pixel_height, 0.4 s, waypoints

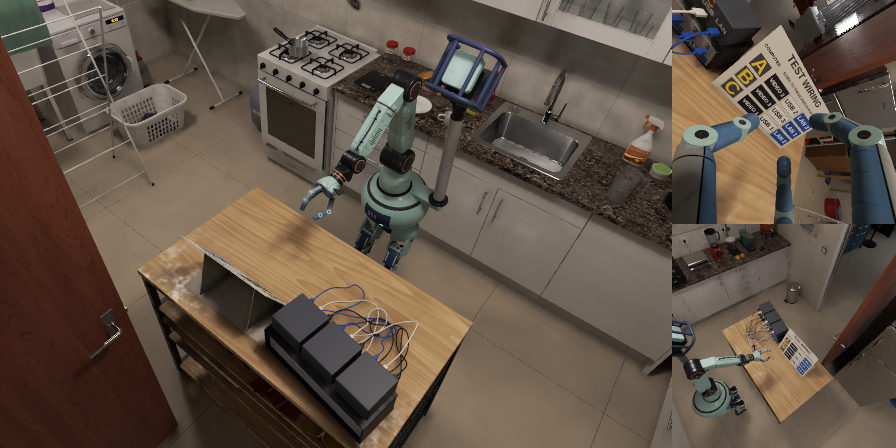R -26 1248 1264, -64 43 -63, -76 -44 48, 63, tips 0 -39 147, 34 20 147, -34 19 147. Base. Camera 1574, 4 72 69, 100 -6 0

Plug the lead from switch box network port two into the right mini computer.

done
